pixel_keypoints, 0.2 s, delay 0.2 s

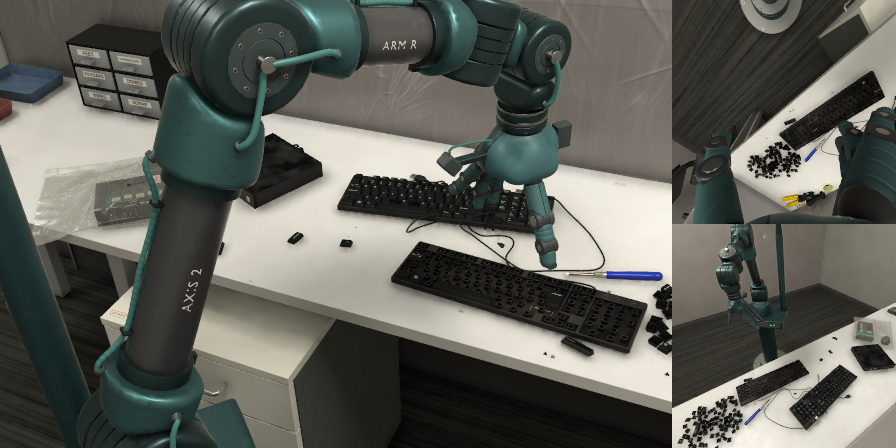R 232 -1 1063, 8 81 58, -37 -52 77, 126, tips 0 -76 144, 35 100 132, 12 74 147, -12 74 147, -35 100 132. Camera 942, -8 -81 -58

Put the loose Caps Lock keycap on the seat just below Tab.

R648385551667536557625464538t500515500i500503497m500484500r500484500l500503497
